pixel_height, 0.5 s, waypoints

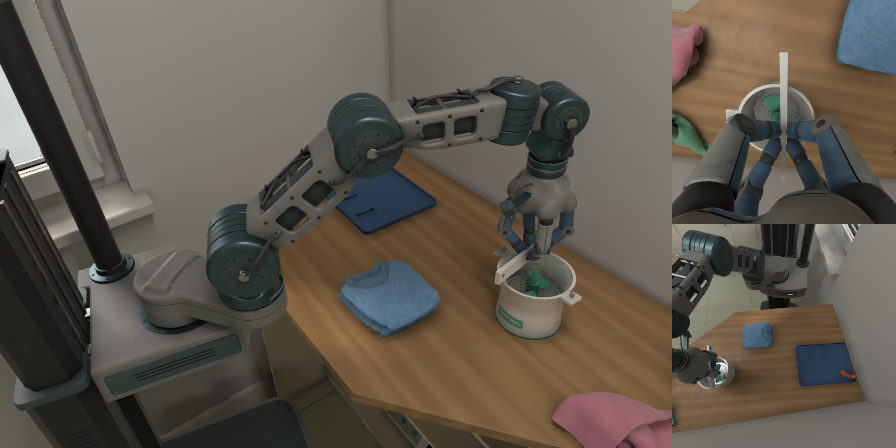R 295 625 724, 0 100 0, 8 0 100, 11, tips 0 -15 156, 15 0 156, 0 15 157, -15 0 157. Base. Camera 793, -5 60 80, 100 8 0

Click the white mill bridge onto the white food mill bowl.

R537245168500544500489t500510495i482500489m498479488r521500488 B500500500
